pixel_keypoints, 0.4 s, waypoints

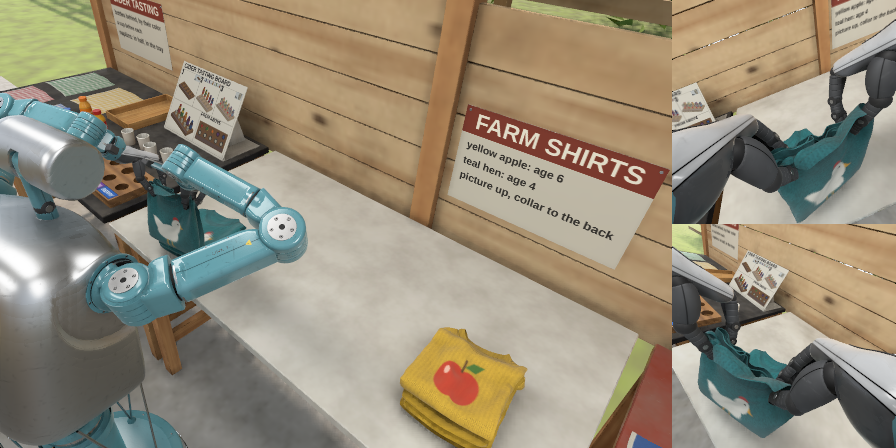R -380 -55 1187, -40 68 62, 38 -49 78, 4, tips 16 35 125, 20 54 125, 4 53 125. L -482 -91 1229, 22 91 36, -58 42 -70, 4, tips 15 -36 124, 21 -55 125, 4 -55 124. Base. Camera 906, 4 -80 -60

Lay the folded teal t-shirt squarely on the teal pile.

R410423659386473619389472615t502523491i500487494m501493497 L357396650356455615360455611t503479492i499512495m501505497
